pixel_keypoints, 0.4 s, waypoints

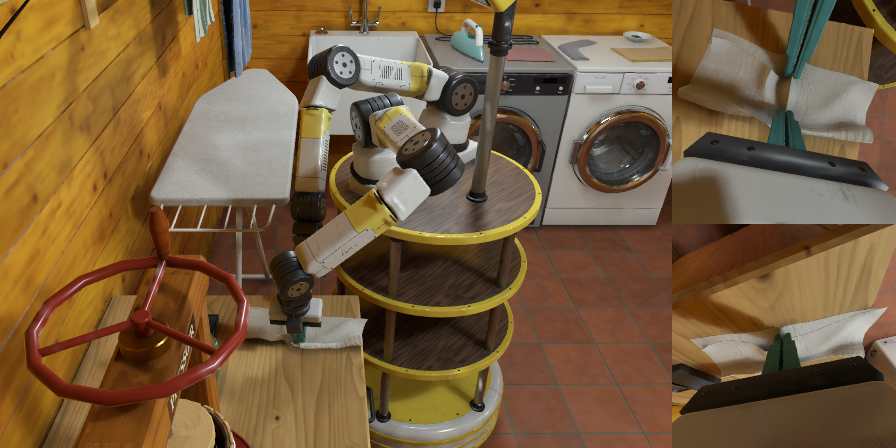R -80 219 1481, -5 100 3, 100 6 -6, 2. L -84 263 1412, 1 62 78, 100 5 -6, 2. Camera 986, 1 -85 -53

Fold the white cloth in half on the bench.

R468555497459628497471628497 L457622495468663496455662496
